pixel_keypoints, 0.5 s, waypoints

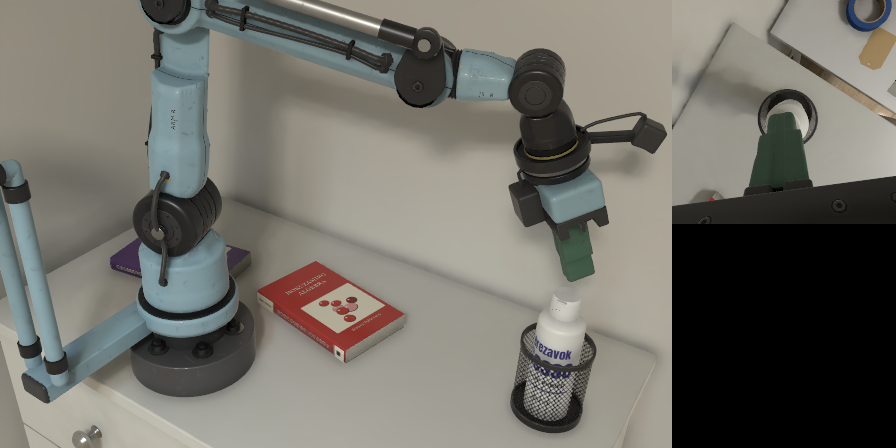R 251 43 778, 33 79 52, 14 50 -85, 0. Camera 630, 1 -86 -50

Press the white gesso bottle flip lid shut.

R712306442714431492756503397
